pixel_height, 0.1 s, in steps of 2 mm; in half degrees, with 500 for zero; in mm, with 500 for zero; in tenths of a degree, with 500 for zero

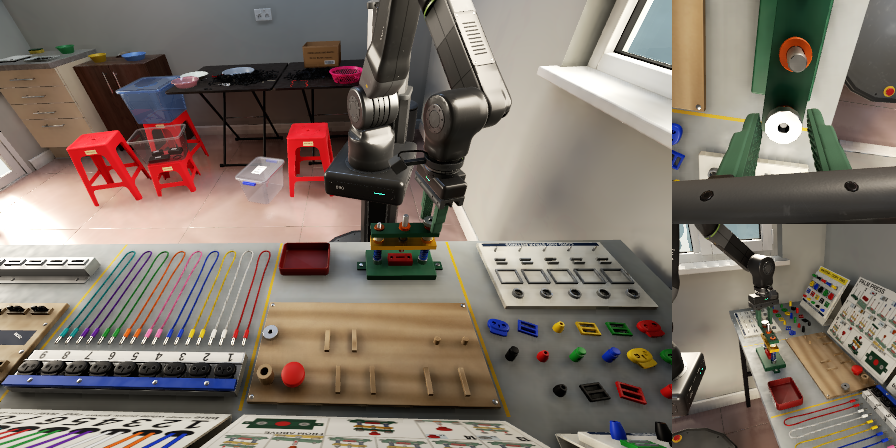R 183 411 490, 0 100 0, -21 0 98, 37. Base. Camera 1318, -3 64 76, 100 5 0

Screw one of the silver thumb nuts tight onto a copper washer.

R430219454500445500500 B500500500
